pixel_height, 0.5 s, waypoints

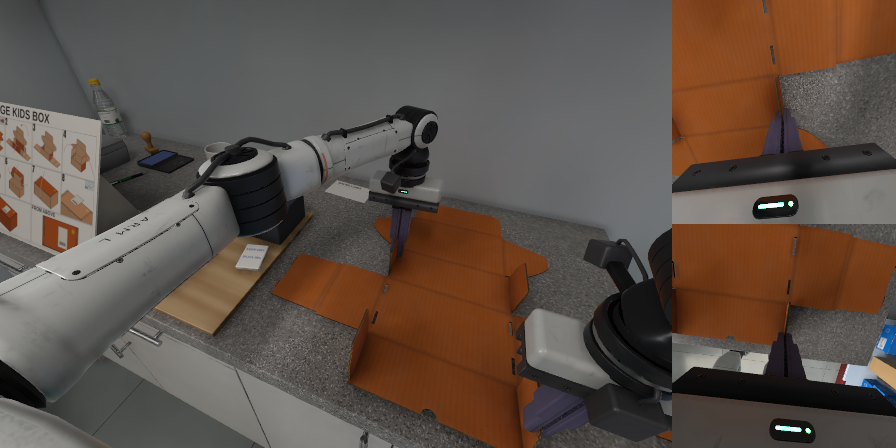R 235 385 124, 3 100 6, 92 0 -40, 2. L 132 425 459, 1 100 -6, -92 4 39, 2. Base. Head 25 38. Camera 445, 0 61 79, 100 0 0

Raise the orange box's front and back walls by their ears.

R535348075474500512502 L396248019499501500498 B500500500
